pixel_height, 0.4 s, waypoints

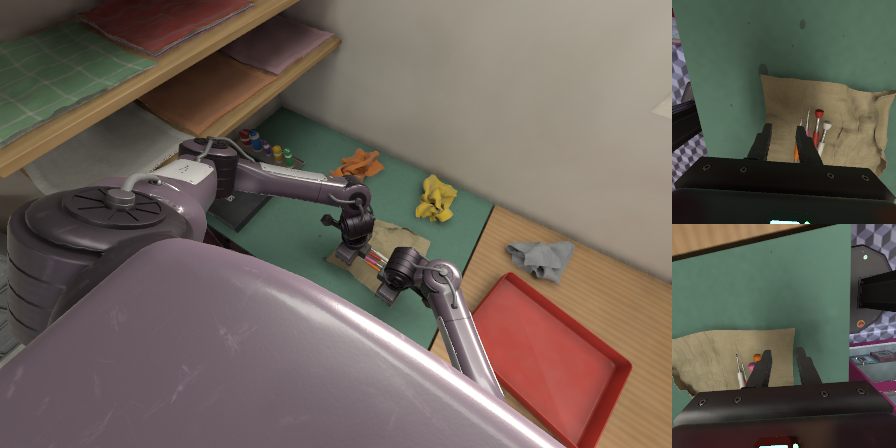R 150 744 218, 4 100 3, -61 5 -79, 34. L 51 752 326, 2 100 2, 61 -3 79, 34. Base. Head 35 59. Camera 809, 0 86 51, 100 0 0

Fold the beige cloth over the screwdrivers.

R384289058499500501500 L341259057501500500500 B500500500
